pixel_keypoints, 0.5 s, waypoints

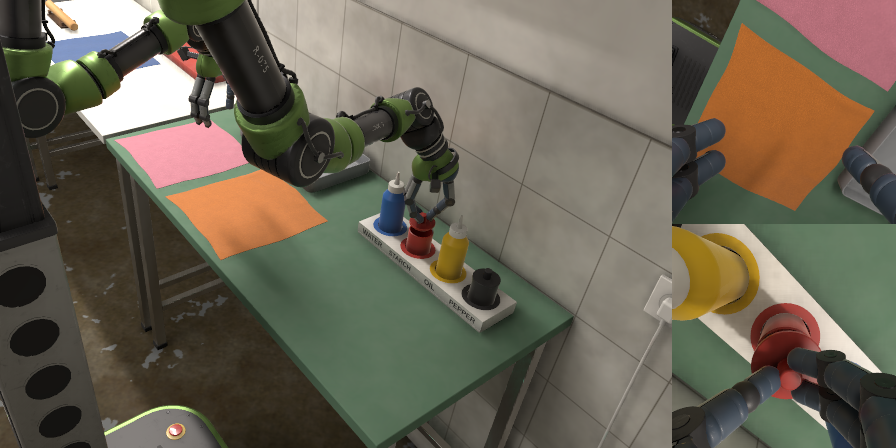R 184 -22 1272, -8 80 59, -100 -8 -2, 4, tips 0 -10 145, 12 11 147, -12 11 146. L -259 -246 1347, -8 80 59, 46 -50 74, 77, tips 0 48 146, 12 -47 147, -12 -47 147. Base. Camera 845, 8 -80 -59

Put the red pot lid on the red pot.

R597412515592490509583489509t500511495i500489496m500491497 L378251500395317502366343499t500500500i500499500m500499500 B500500500
